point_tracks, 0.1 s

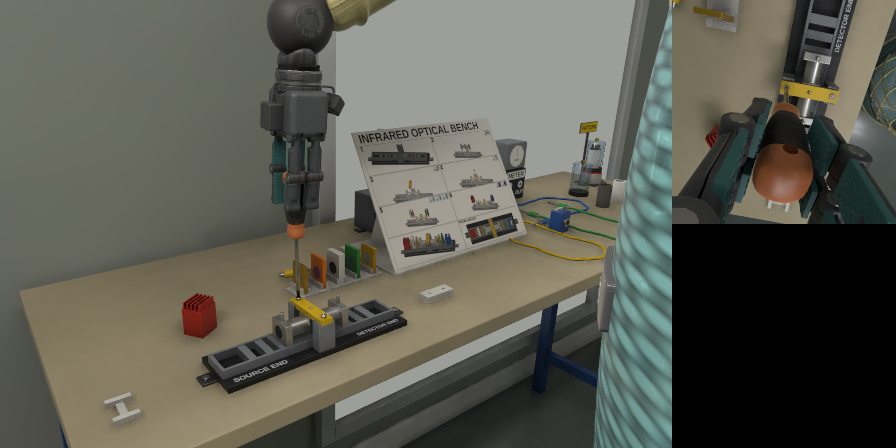R -59 -44 768, -5 95 32, 49 30 -82, 32. Camera 433, 0 -95 -32
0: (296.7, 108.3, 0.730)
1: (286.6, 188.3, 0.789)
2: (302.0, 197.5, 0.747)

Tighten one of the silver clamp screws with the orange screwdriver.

0: (297.5, 109.5, 0.732)
1: (290.6, 189.9, 0.788)
2: (300.2, 197.6, 0.752)
